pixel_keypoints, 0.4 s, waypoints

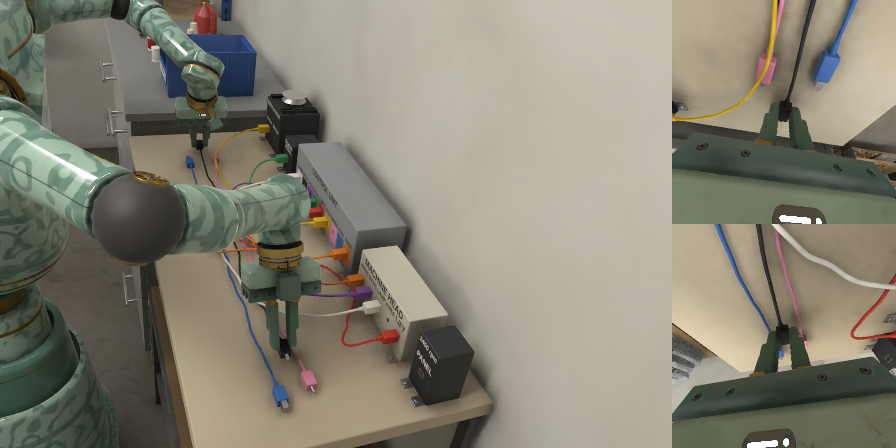R -81 176 935, 1 97 23, 92 -10 38, 16. L -327 -198 1464, -21 61 76, -95 8 -32, 16. Base. Camera 705, 12 -83 -54

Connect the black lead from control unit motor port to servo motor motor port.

R435458544442567552451562551 L365287486366347492374349484 B500500500
